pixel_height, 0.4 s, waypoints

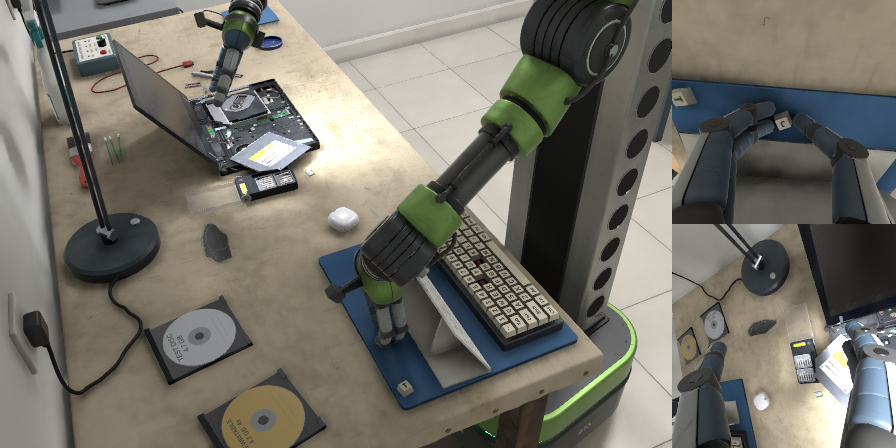R -265 602 1117, -42 83 -38, -18 33 93, 126, tips 0 -75 146, 12 74 147, -12 74 147. L 13 797 691, 1 100 0, -36 0 93, 21, tips 0 20 146, 12 -18 146, -12 -18 147. Base. Camera 824, -5 64 76, 100 7 0

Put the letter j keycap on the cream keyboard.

R219091222500500500500 L381325027500500500486t500492500i500507501m500508500 B500500500
